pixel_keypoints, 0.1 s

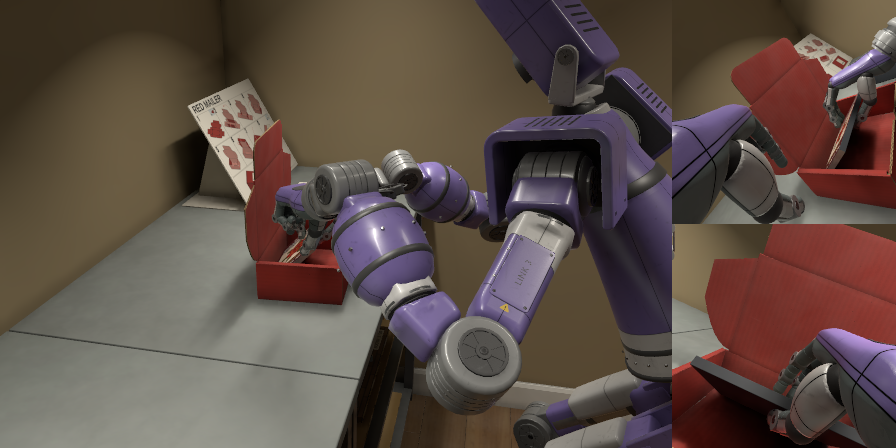R -50 24 1278, -45 89 10, -89 -44 -8, 17, tips 16 32 123, 22 64 125, 4 64 125, -13 64 122. L -63 23 1068, -20 74 64, 49 64 -59, 21, tips 15 -22 125, 15 -73 125, 6 -44 74, -10 -40 66. Base. Camera 1385, 0 -93 -37

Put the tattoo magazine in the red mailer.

R496446498489536504465524505t498491501i499503500m500503500r500504499 L474435500468533499455506501i500500500m500500500r500500500 B500500500
